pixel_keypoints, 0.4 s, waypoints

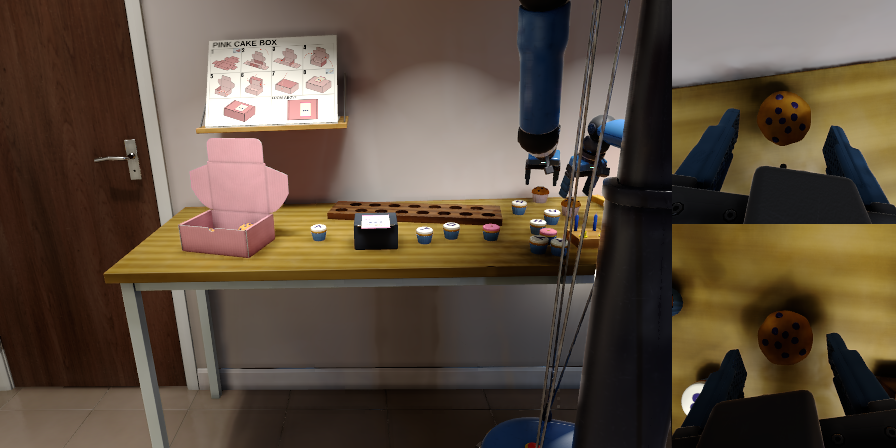R 749 -101 1529, -4 77 64, 98 -11 18, 73. L 706 -150 1681, 22 64 73, 93 8 -36, 76. Base. Camera 493, -4 -95 -31

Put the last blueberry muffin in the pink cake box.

R744424522719473522742468520 L704415522714453522689451520 B500500500
